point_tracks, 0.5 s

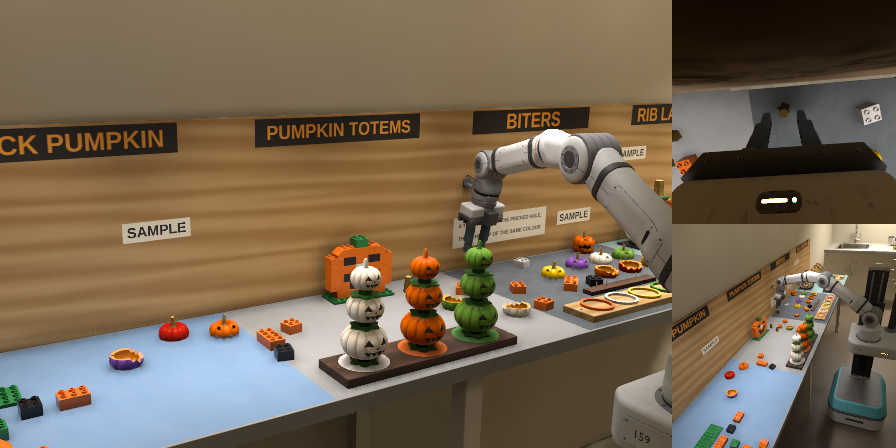R 357 59 1849, -12 91 39, 85 -11 51, 36. Base. Camera 1334, 1 -98 -22
0: (482.3, 202.7, 1.803)
1: (465.0, 247.1, 1.835)
2: (481.4, 244.4, 1.864)
base: (0.000, 0.000, 0.000)

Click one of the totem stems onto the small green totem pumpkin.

0: (481.1, 216.1, 1.810)
1: (463.8, 260.0, 1.843)
2: (480.3, 257.2, 1.871)
